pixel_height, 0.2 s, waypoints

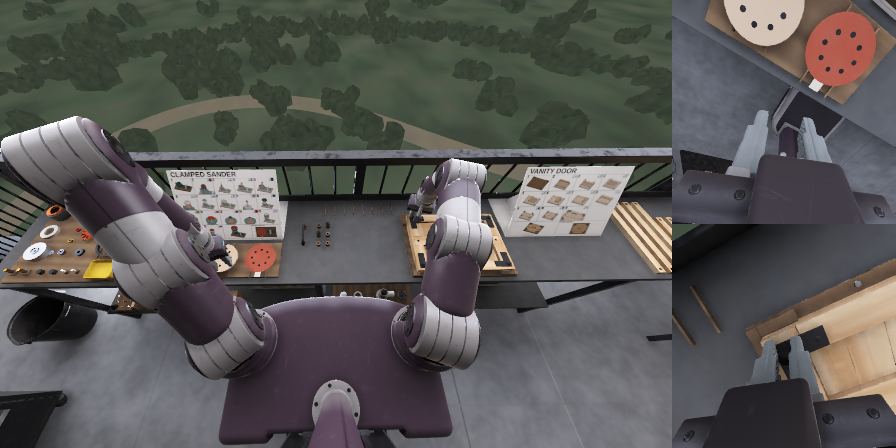R 342 806 556, 5 98 17, 97 -1 -24, 15. L -367 679 276, 0 100 -1, 93 0 36, 34. Base. Camera 870, 0 85 53, 100 0 0

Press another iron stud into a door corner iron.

R413215055500500500485 L221263191 B500500500
